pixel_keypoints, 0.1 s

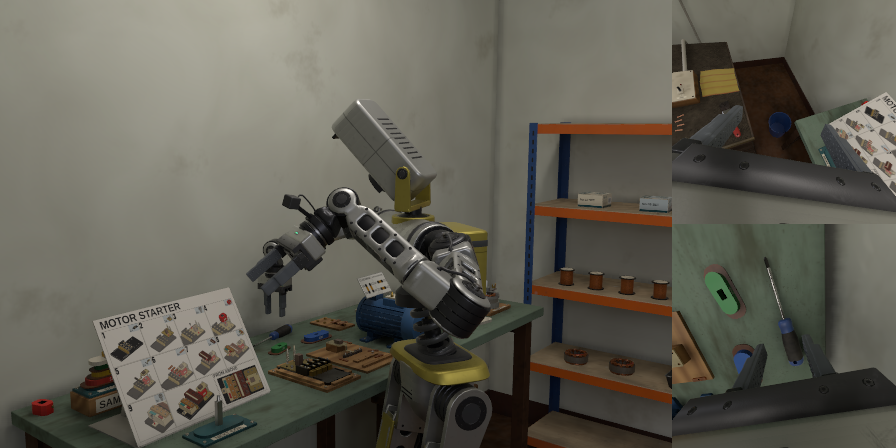R -199 287 2363, 1 99 14, -80 -8 59, 50. L -138 104 1325, -74 65 -17, -33 -13 93, 110. Base. Camera 717, 0 -99 -14

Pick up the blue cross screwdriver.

R437584502447640502430635502 L473519500 B500500500
